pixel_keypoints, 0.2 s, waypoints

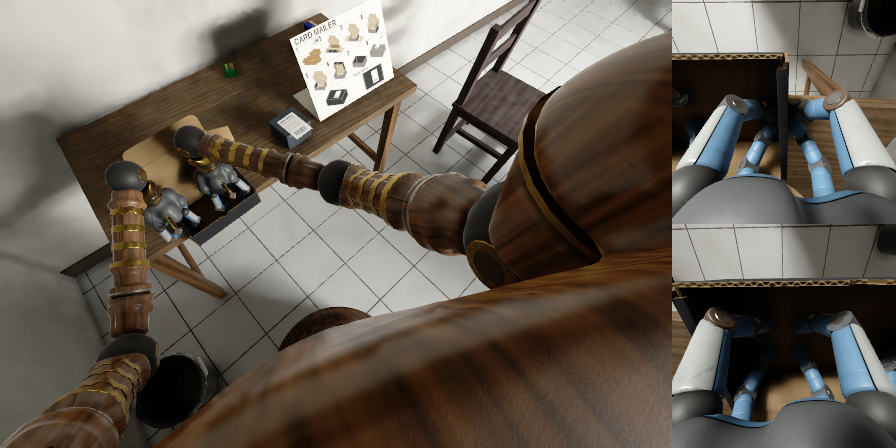R -375 -98 995, 1 41 91, -100 -4 3, 51, tips 0 -37 177, 33 0 176, 0 33 176, -34 0 177. L -506 6 938, 0 42 91, -5 91 -42, 16, tips 0 20 171, 15 -4 169, 3 -16 169, -15 4 170. Base. Camera 1683, 0 -42 -91

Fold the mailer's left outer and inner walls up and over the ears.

R382432512406461511384460510t500500501i504500502m500504502r497500502 L328476502345511499349492504t500508502i509502502m499492502r490500502 B500500500
